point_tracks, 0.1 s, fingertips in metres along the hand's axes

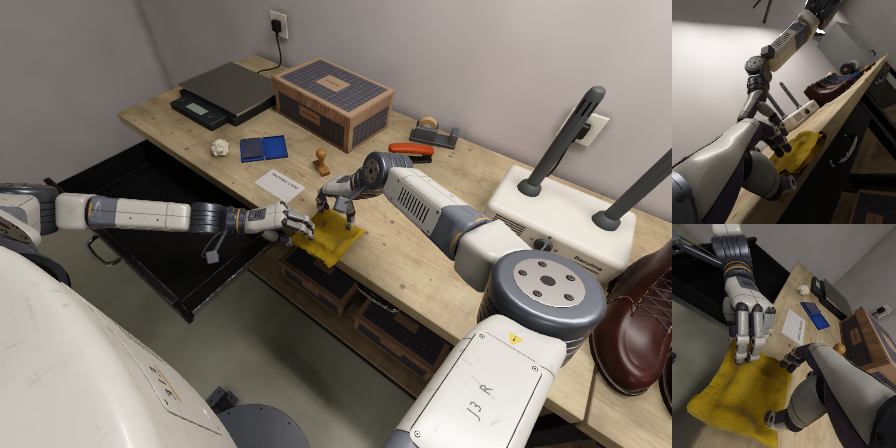R 0 -19 748, -3 64 77, -72 -55 42, 67, tips 15 5 125, 24 88 126, 6 88 125, -10 40 66, -22 39 60. L -81 34 747, 72 42 56, -70 48 53, 31, tips 15 -24 124, 24 -70 125, 6 -70 125, -10 -40 66, -21 -39 60. Base. Camera 1510, 3 -64 -77
0: (337.1, 177.8, 0.656)
1: (348.7, 224.9, 0.730)
2: (322.4, 205.5, 0.767)
3 thumb: (0.015, 0.005, 0.125)
4 index: (0.024, 0.088, 0.126)
5 middle: (0.006, 0.088, 0.125)
6 ring: (-0.010, 0.040, 0.066)
7 little: (-0.022, 0.039, 0.060)
10: (259.1, 215.3, 0.680)
11: (294.9, 241.7, 0.760)
12: (308.4, 232.1, 0.733)
13 thumb: (0.015, -0.024, 0.124)
14 index: (0.024, -0.070, 0.125)
15 middle: (0.006, -0.070, 0.125)
16 ring: (-0.010, -0.040, 0.066)
17 little: (-0.021, -0.039, 0.060)
base: (0.000, 0.000, 0.000)

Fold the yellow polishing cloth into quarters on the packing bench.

0: (337.1, 177.8, 0.656)
1: (348.6, 224.9, 0.730)
2: (322.4, 205.5, 0.767)
3 thumb: (0.015, 0.005, 0.124)
7 little: (-0.021, 0.039, 0.060)
10: (260.9, 217.9, 0.681)
11: (296.5, 244.0, 0.761)
12: (310.0, 234.4, 0.734)
16 ring: (-0.010, -0.041, 0.065)
